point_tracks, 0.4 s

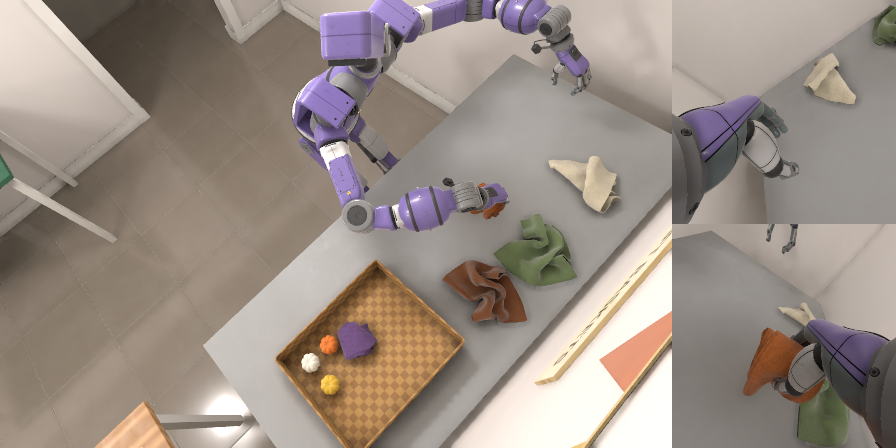R 472 -60 1284, 23 39 89, 86 -52 1, 25, tips 15 27 124, 21 68 125, 4 67 125, -12 63 121. L 749 -450 1350, 19 41 89, -72 -56 42, 52, tips 14 -13 124, 21 -80 125, 4 -80 126, -13 -81 122. Base. Camera 1311, -19 -41 -89
0: (490.8, 185.5, 1.177)
1: (480.5, 207.6, 1.283)
2: (493.0, 200.0, 1.284)
3: (0.015, 0.027, 0.124)
4: (0.021, 0.068, 0.125)
5: (0.004, 0.067, 0.125)
6: (-0.012, 0.063, 0.121)
10: (575.9, 57.1, 1.243)
11: (553.6, 80.8, 1.365)
12: (574.5, 90.0, 1.335)
13: (0.014, -0.013, 0.124)
14: (0.021, -0.080, 0.125)
15: (0.004, -0.080, 0.126)
16: (-0.013, -0.081, 0.122)
base: (0.000, 0.000, 0.000)

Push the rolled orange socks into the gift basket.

0: (493.4, 189.5, 1.142)
1: (483.5, 210.4, 1.251)
2: (498.1, 205.7, 1.244)
3: (0.015, 0.028, 0.124)
4: (0.021, 0.067, 0.125)
10: (575.9, 57.1, 1.243)
11: (553.6, 80.8, 1.365)
12: (574.5, 90.1, 1.335)
13: (0.015, -0.014, 0.124)
16: (-0.013, -0.080, 0.122)
